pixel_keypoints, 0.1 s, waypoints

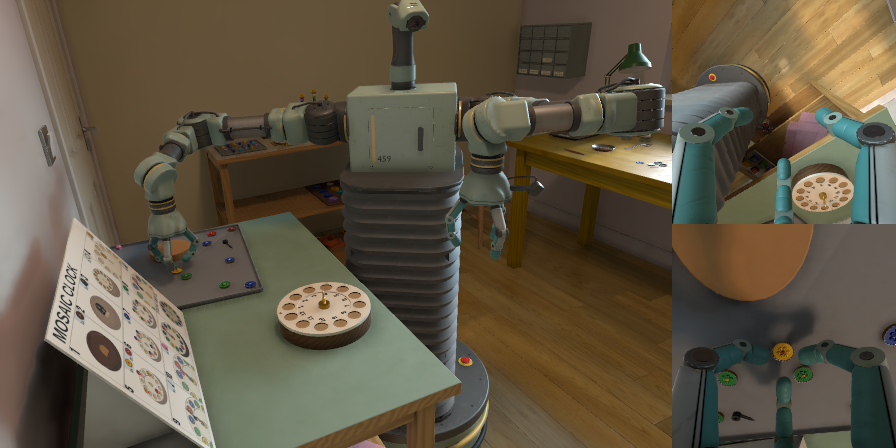R -409 104 1210, 6 92 39, 93 8 -35, 35, tips 0 -26 132, 22 12 132, -22 13 133. L 292 35 950, 6 92 39, 24 37 -90, 80, tips 0 48 147, 42 -24 147, -41 -24 146. Base. Camera 1368, -6 -92 -39

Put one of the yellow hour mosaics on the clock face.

R330495500330557501350561499i500500500m500500500 L648440500658541496631509502t500500500i500500500m500501500 B500500501
